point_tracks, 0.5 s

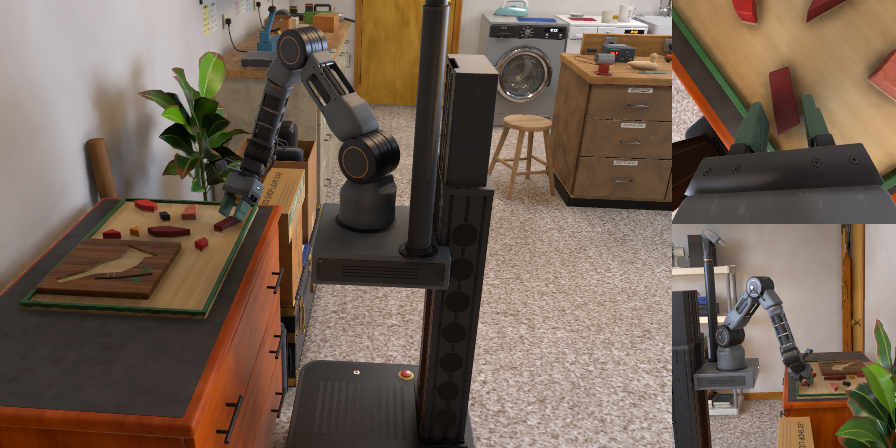R -282 -29 1789, -38 90 -20, -83 -24 50, 41. Base. Camera 755, 1 -91 -41
0: (248.9, 172.7, 1.813)
1: (239.5, 214.7, 1.773)
2: (222.4, 209.5, 1.804)
base: (0.000, 0.000, 0.000)

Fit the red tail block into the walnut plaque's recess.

0: (248.9, 172.8, 1.813)
1: (237.4, 214.2, 1.777)
2: (224.3, 210.2, 1.801)
